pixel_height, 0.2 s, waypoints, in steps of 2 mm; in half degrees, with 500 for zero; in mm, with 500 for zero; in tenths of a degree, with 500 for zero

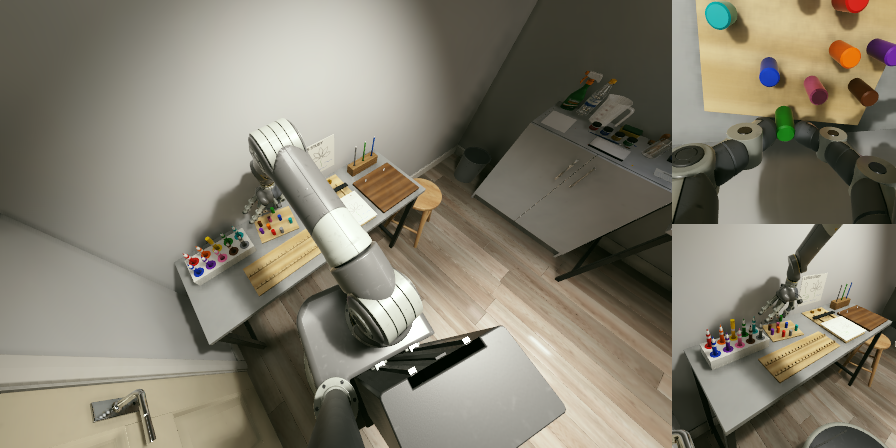R -311 880 642, -14 99 6, -83 -9 -55, 12, tips 0 -18 176, 30 113 167, 0 18 177, -30 118 162. Base. Camera 1703, 0 85 53, 100 0 0

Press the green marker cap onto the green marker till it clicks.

R266203433500495500488t500510496i500497502m500483494r500492506 B500500500
